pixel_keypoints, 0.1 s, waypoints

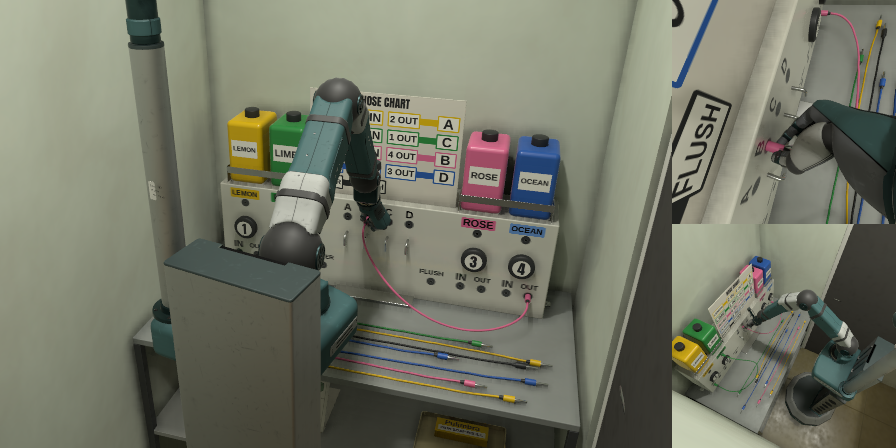R 88 -8 1846, -35 18 92, 69 71 13, 2, tips 13 36 123, 15 61 125, 7 45 63. Base. Camera 1072, 1 -89 -45

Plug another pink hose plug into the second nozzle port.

R548482498526488498533499498t499497500i500503500m500500500 B500500500
